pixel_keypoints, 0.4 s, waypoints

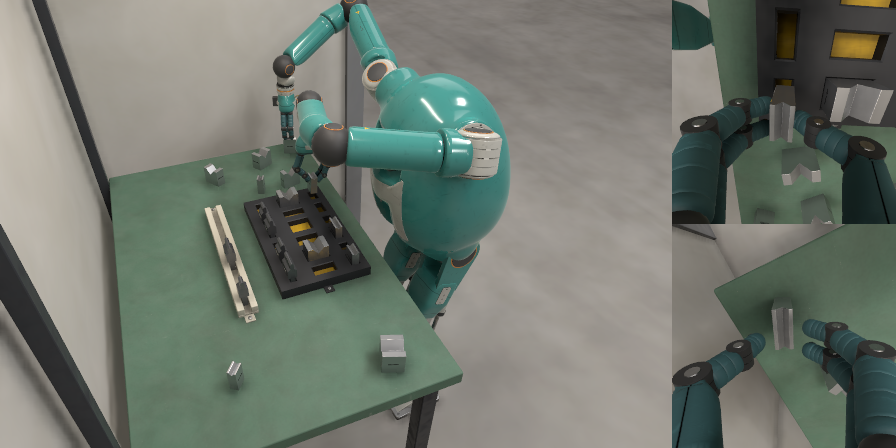R -165 -321 1766, 1 78 62, 2 62 -78, 33, tips 0 -26 146, 12 24 147, -12 24 147. L -72 -141 1515, 0 79 62, -93 23 -29, 14, tips 0 14 143, 12 -16 145, -12 -17 145. Base. Camera 926, -1 -78 -62

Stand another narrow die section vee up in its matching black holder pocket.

R451322507453367503453373512t500515496i500490498m500489498 L472387509472440511478438508t500475486i500522490m500523489 B500500500
